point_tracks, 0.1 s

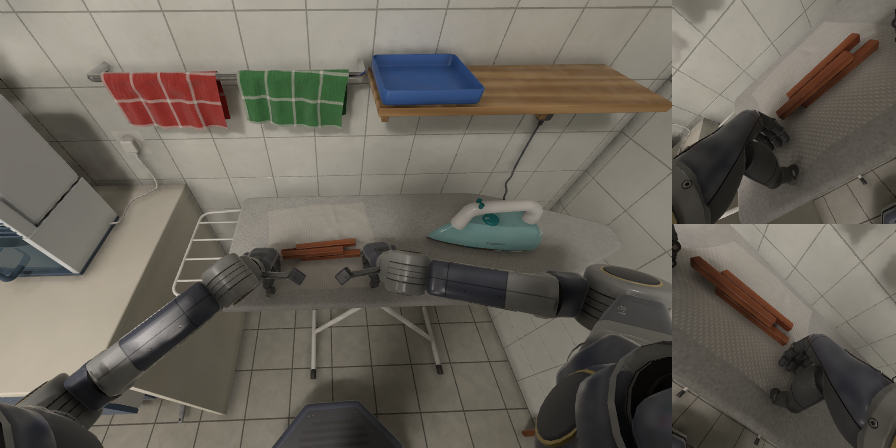R 87 127 676, 0 64 77, -14 -76 63, 36, tips 15 21 124, 21 72 126, 4 72 125, -12 72 122, -28 75 109. L -155 138 666, 0 65 76, 0 76 -65, 37, tips 15 -20 125, 21 -72 126, 4 -72 125, -13 -72 122, -28 -75 109. Base. Camera 1494, 0 -64 -77
0: (375.0, 246.1, 0.583)
1: (371.9, 283.2, 0.658)
2: (367.0, 263.5, 0.694)
3: (0.015, 0.021, 0.124)
4: (0.021, 0.072, 0.126)
5: (0.004, 0.072, 0.125)
6: (-0.012, 0.072, 0.122)
7: (-0.028, 0.075, 0.109)
10: (262.4, 251.1, 0.574)
11: (270.8, 289.0, 0.648)
12: (274.3, 268.3, 0.685)
13: (0.015, -0.020, 0.125)
14: (0.021, -0.072, 0.126)
15: (0.004, -0.072, 0.125)
16: (-0.013, -0.072, 0.122)
17: (-0.028, -0.075, 0.109)
base: (0.000, 0.000, 0.000)

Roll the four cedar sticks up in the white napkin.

0: (374.7, 246.5, 0.586)
1: (370.9, 280.0, 0.666)
2: (367.6, 266.8, 0.690)
3: (0.015, 0.025, 0.124)
4: (0.021, 0.067, 0.126)
5: (0.004, 0.067, 0.125)
6: (-0.012, 0.067, 0.122)
7: (-0.028, 0.071, 0.109)
10: (263.1, 250.9, 0.579)
11: (271.4, 287.2, 0.654)
12: (274.3, 269.9, 0.686)
13: (0.015, -0.025, 0.125)
14: (0.021, -0.067, 0.126)
15: (0.004, -0.067, 0.125)
16: (-0.013, -0.067, 0.122)
17: (-0.028, -0.070, 0.109)
